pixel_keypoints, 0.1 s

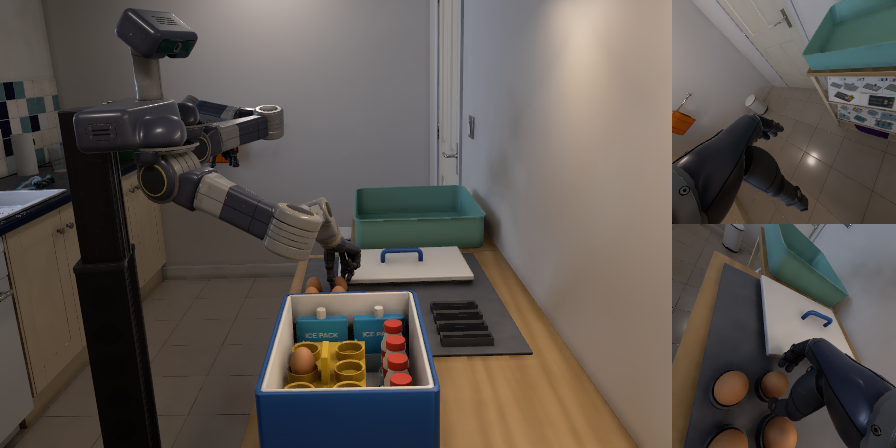R 10 146 1562, 5 96 27, 54 -25 80, 48, tips 15 15 125, 24 78 125, 7 78 126, -10 40 66, -21 39 59. L -389 -199 2059, 4 96 26, -58 24 -78, 96, tips 15 12 123, 21 -106 124, 4 -106 125, -13 -107 122, -28 -104 102. Base. Camera 612, -4 -96 -27

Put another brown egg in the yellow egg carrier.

R501522502497592504508581499t500505500i500495500m500494500r500500500l500500500 L384361500 B500500500
